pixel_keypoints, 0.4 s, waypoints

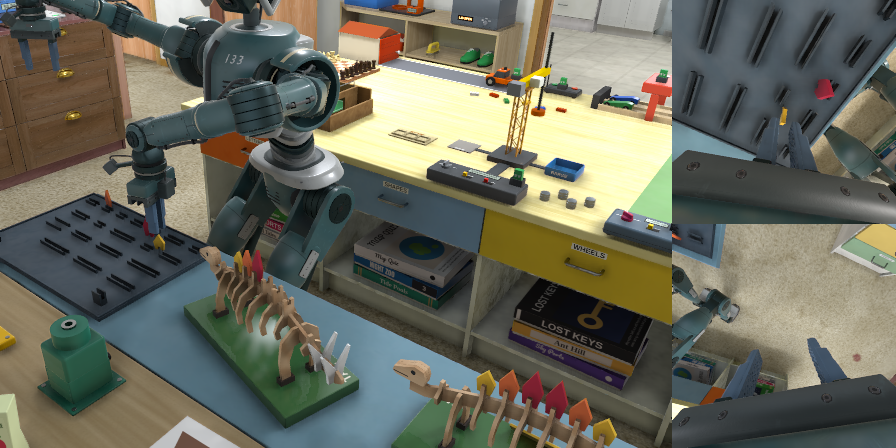R -774 -418 1669, -2 88 48, -100 -4 4, 61. L -387 3 1368, -3 87 49, 33 -45 83, 15. Base. Camera 745, 3 -87 -49

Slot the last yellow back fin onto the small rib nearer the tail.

R198193500 L316443509 B500500500
